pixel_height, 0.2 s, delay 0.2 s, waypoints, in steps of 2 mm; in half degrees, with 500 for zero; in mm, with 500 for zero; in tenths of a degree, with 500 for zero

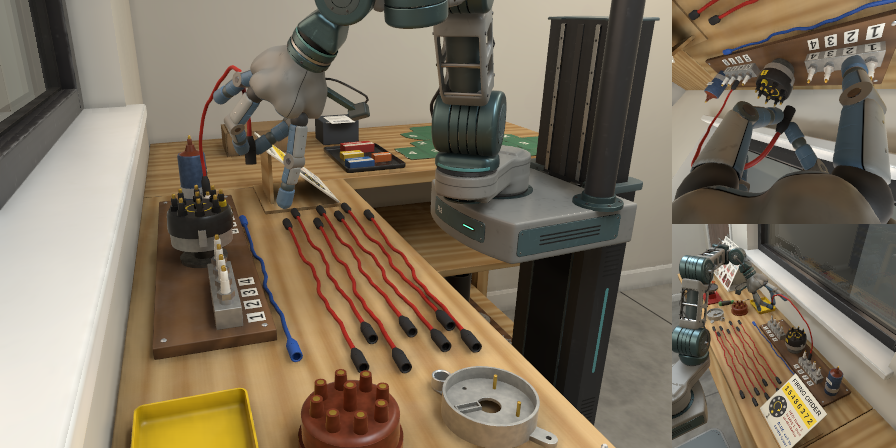R -123 185 801, -53 77 35, -69 -15 -71, 8, tips 0 -14 157, 100 0 155, 0 13 156, -98 0 156. Base. Camera 1283, -1 36 93, 100 2 0

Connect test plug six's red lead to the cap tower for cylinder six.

R206155540502498501492t500525484i500500500m500466475r500500500 B500500500
